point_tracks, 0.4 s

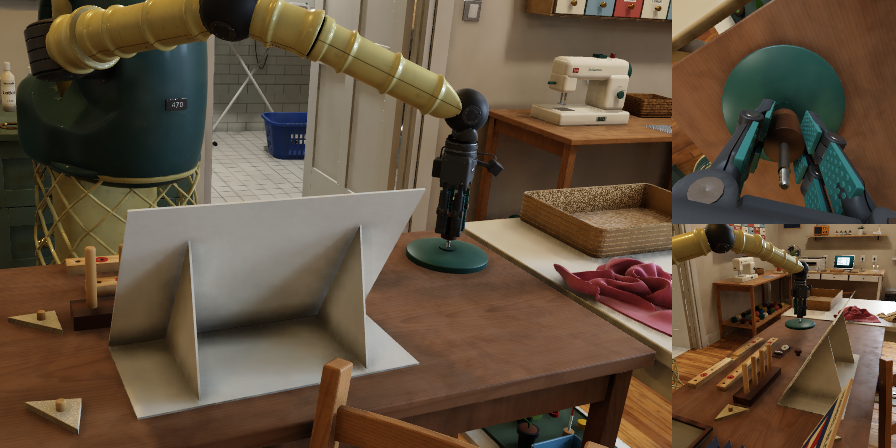R 234 -2 1531, -8 94 33, -34 29 -89, 31. Camera 567, 8 -94 -33
0: (457.6, 165.3, 1.491)
1: (452.3, 218.6, 1.553)
2: (447.2, 225.8, 1.508)

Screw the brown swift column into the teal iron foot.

0: (457.2, 169.5, 1.494)
1: (451.6, 223.2, 1.552)
2: (447.5, 229.1, 1.515)
